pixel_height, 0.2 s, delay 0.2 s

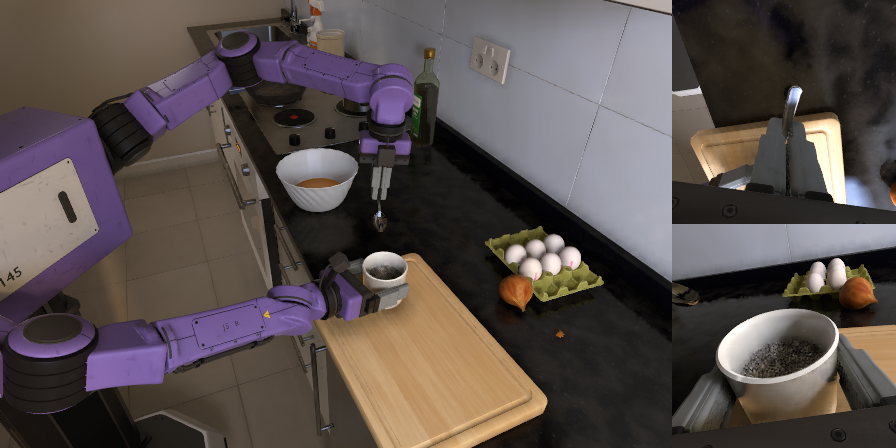R 81 597 646, 82 17 55, 56 0 -83, 81. L 77 509 809, -8 100 -5, 100 8 2, 7. Camera 671, -1 59 81, 100 2 0

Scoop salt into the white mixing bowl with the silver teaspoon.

R385277073500500500490 L368188199524469502497
